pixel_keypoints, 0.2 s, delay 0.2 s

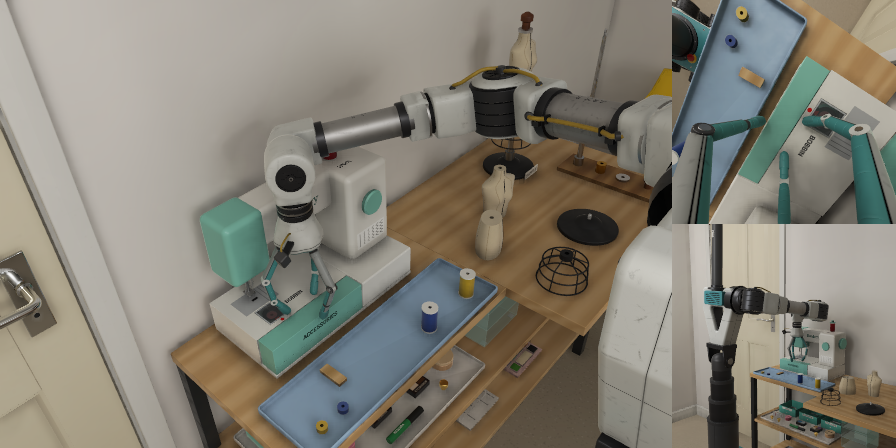R -52 147 1095, 7 81 58, -71 -36 60, 64, tips 0 -39 200, 33 20 199, -33 20 199. Base. Camera 1592, -6 -80 -59

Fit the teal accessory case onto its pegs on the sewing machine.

R473529453498627454463592459t500500500i500500500m500500501 B500500500
